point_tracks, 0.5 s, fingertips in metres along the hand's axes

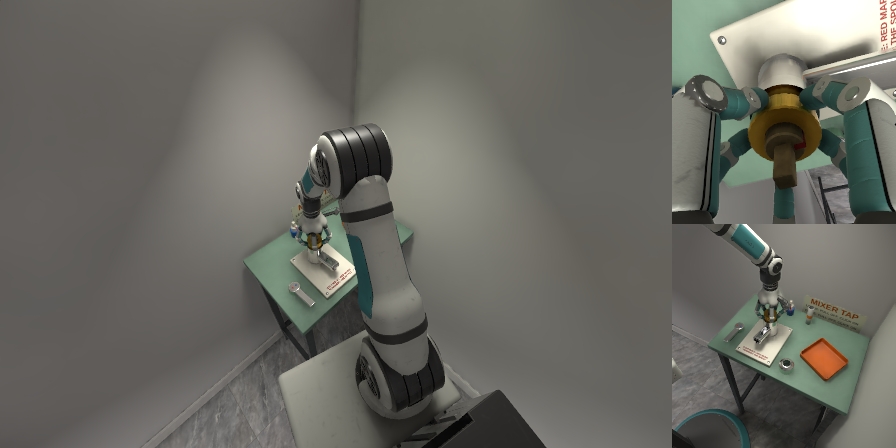R -84 63 948, 0 68 74, -50 64 -59, 53, tips 0 -34 146, 33 -11 146, 21 28 146, -20 28 146, -32 -11 146. Base. Head -26 47. Camera 887, 0 -68 -74
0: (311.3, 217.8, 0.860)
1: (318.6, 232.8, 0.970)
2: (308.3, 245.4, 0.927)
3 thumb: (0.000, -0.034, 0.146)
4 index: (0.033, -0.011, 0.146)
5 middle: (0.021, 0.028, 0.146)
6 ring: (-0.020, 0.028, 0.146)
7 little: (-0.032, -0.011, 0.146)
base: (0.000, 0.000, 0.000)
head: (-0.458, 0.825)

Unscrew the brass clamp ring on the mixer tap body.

0: (311.3, 217.8, 0.860)
1: (312.4, 233.5, 0.967)
2: (314.5, 244.7, 0.929)
3 thumb: (0.000, -0.024, 0.142)
4 index: (0.018, -0.007, 0.141)
5 middle: (0.013, 0.017, 0.141)
6 ring: (-0.011, 0.018, 0.141)
7 little: (-0.018, -0.006, 0.141)
